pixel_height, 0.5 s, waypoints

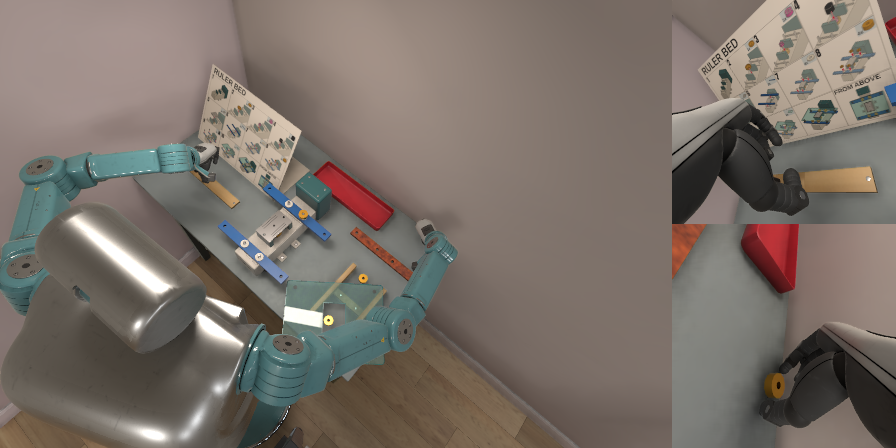R 384 1103 503, 40 91 14, -32 0 95, 25, tips 15 19 124, 15 75 125, 7 44 74. L -308 969 645, 0 100 0, -19 0 -98, 21, tips 17 -22 106, 17 -72 107, 6 -43 74. Base. Camera 1120, 6 90 44, 100 -7 0

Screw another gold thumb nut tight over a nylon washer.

R427237016500500500489t500507500i500492500m500500499 L212170151500500500501t500500500i500500500m500500500 B500500500
